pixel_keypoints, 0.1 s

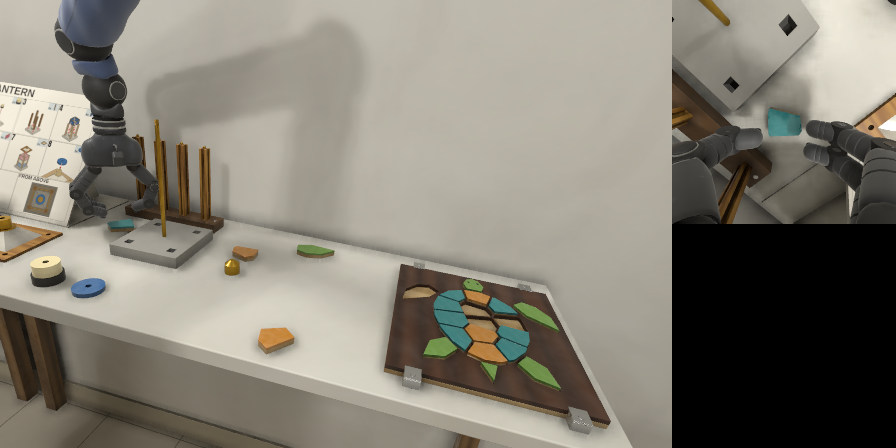R -485 -27 862, -11 91 40, -84 13 -53, 49, tips 0 -36 159, 15 34 160, -15 35 160. Base. Camera 409, 11 -91 -39

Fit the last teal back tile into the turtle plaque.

R279410505300485503270489507t500500500i500500500m500500500 B500500500
